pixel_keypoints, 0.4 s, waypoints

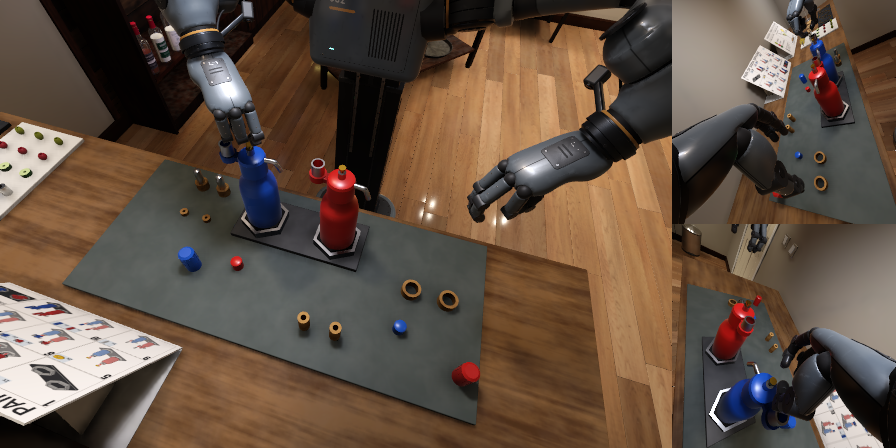R -161 -154 593, -3 57 82, 47 73 -50, 9, tips 18 29 108, 26 64 109, 6 44 75, -13 40 67. L 253 -31 509, -4 55 83, 97 -18 17, 69, tips 17 -4 124, 27 -89 125, 6 -89 125, -13 -41 66. Base. Camera 704, 4 -55 -83

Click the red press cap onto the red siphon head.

R393272496405359500412376494t499491508i501510510m500501512r500500500 L709380500t500501500i500500500m500500500r500500500 B500500500
